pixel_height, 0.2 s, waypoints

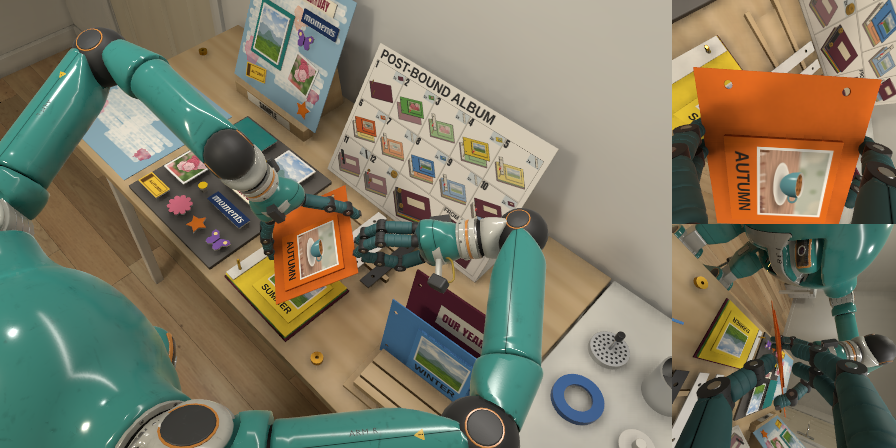R 53 742 527, -92 38 13, -39 -92 -3, 17, tips 0 -18 146, 12 16 147, -12 16 146. L -36 800 607, 49 87 6, 86 -49 10, 126, tips 0 84 140, 12 -84 140, -12 -84 140. Base. Camera 963, 0 79 62, 100 -1 0

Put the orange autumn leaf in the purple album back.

R373245224494506489513t500494500i500507500m500507500 L306235150496490508500t500473509i500522508m500521508
